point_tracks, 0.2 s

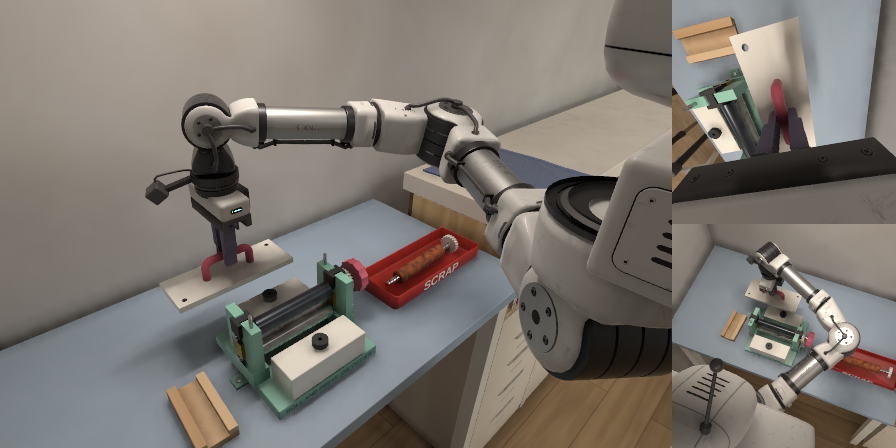R -181 51 686, -1 86 51, -65 -39 65, 13. Base. Camera 555, 0 -87 -50
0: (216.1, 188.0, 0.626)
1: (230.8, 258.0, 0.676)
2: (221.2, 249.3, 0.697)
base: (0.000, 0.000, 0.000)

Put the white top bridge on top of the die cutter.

0: (243.4, 177.2, 0.596)
1: (254.8, 249.7, 0.649)
2: (248.2, 244.4, 0.662)
